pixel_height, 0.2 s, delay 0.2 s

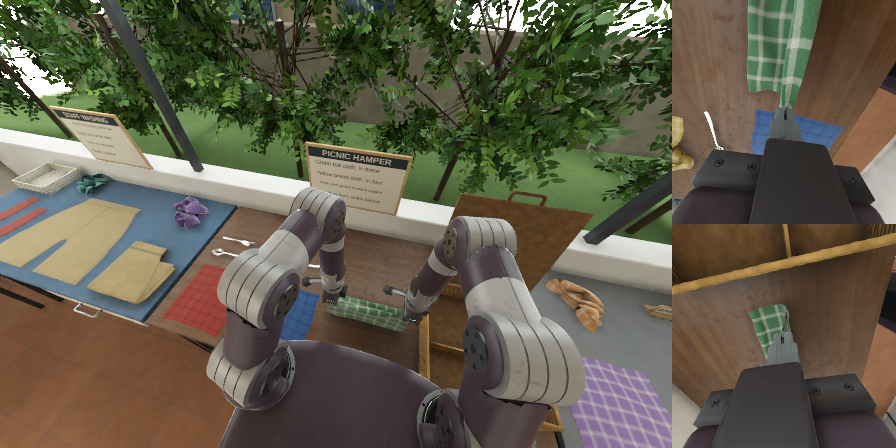R 243 796 279, 0 100 1, -26 1 -96, 2. L -9 797 340, 1 100 1, -26 1 -96, 2. Base. Head 15 48. Camera 952, 0 75 67, 100 0 0

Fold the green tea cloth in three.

R410304227500500500498 L334286225499500500498 B500500500
